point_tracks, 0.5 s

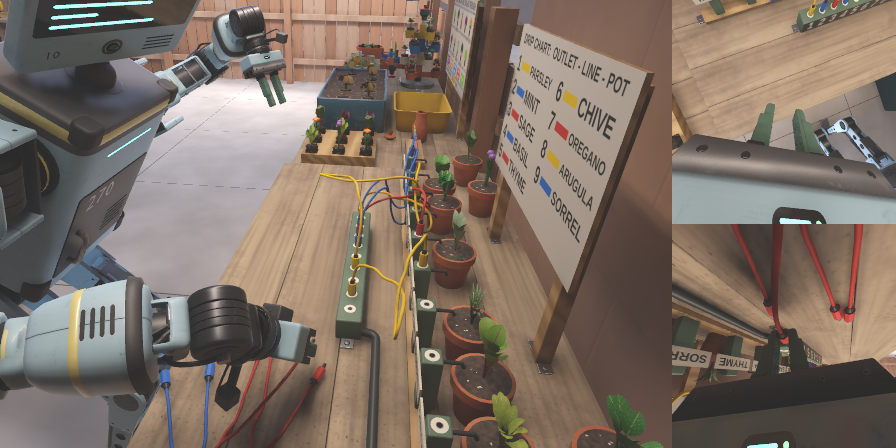R -51 193 679, 41 38 83, -89 -4 45, 14. L -159 -331 1166, 34 92 20, -64 38 -66, 27. Base. Camera 1370, 2 -86 -50
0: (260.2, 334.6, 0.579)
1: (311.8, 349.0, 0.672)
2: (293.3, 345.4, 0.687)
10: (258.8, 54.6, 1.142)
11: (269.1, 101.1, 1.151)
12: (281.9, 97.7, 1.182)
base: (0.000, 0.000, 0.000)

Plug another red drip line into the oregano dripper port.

0: (263.3, 318.7, 0.536)
1: (320.6, 343.4, 0.620)
2: (308.8, 349.1, 0.625)
10: (258.9, 54.7, 1.142)
11: (269.2, 101.1, 1.151)
12: (282.0, 97.7, 1.182)
